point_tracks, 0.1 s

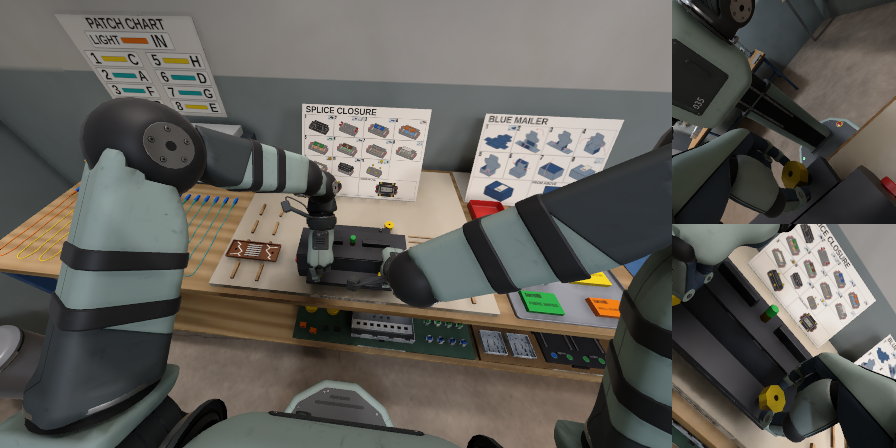R 115 122 527, 0 66 75, 18 -74 65, 18, tips 13 19 104, 13 61 105, 6 37 53, -9 36 47. L -43 111 542, 1 65 76, 0 -76 65, 19, tips 14 -18 105, 12 -61 105, 6 -38 53, -8 -36 47. Base. Head 6 49. Camera 584, 0 -66 -75
0: (394.1, 245.0, 0.437)
1: (383.6, 282.0, 0.515)
2: (384.2, 267.7, 0.539)
3: (0.013, 0.019, 0.104)
4: (0.013, 0.061, 0.105)
5: (0.006, 0.037, 0.053)
6: (-0.009, 0.036, 0.047)
10: (313.2, 239.1, 0.451)
11: (317.6, 261.7, 0.555)
12: (316.8, 276.2, 0.529)
13: (0.014, -0.018, 0.105)
14: (0.012, -0.061, 0.105)
15: (0.006, -0.038, 0.053)
16: (-0.008, -0.036, 0.047)
base: (0.000, 0.000, 0.000)
head: (0.103, 0.851)

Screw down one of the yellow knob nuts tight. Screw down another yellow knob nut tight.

0: (394.0, 244.6, 0.438)
1: (385.4, 282.2, 0.515)
2: (382.3, 267.0, 0.541)
3: (0.013, 0.017, 0.104)
4: (0.014, 0.062, 0.105)
5: (0.006, 0.037, 0.054)
6: (-0.009, 0.035, 0.048)
10: (312.8, 239.0, 0.450)
11: (315.5, 261.7, 0.554)
12: (318.2, 276.1, 0.529)
13: (0.013, -0.017, 0.105)
14: (0.012, -0.063, 0.105)
15: (0.006, -0.037, 0.058)
16: (-0.008, -0.035, 0.051)
